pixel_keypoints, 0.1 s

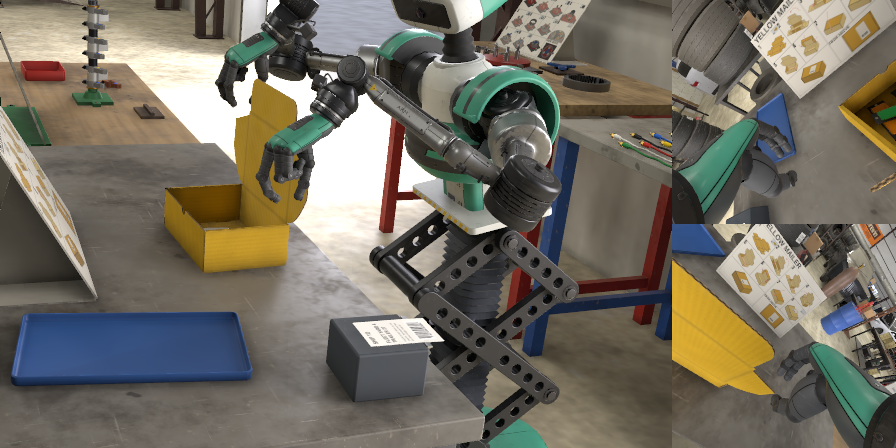R -189 -253 1956, -14 88 45, -90 7 -43, 28, tips 15 26 124, 23 68 125, 6 69 125, -10 40 66, -21 40 59. L -82 -51 1594, -5 96 26, 91 -6 40, 27, tips 15 -26 124, 24 -68 125, 6 -68 125, -10 -40 66, -22 -39 60. Base. Camera 688, 9 -94 -34

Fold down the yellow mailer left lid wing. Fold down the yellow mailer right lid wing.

R412227500415312499396313501t500500500i500500500m500500500r500500500l499500499 L460313521469418519446419520t500500500m500500500r500500500l500500500 B500500500
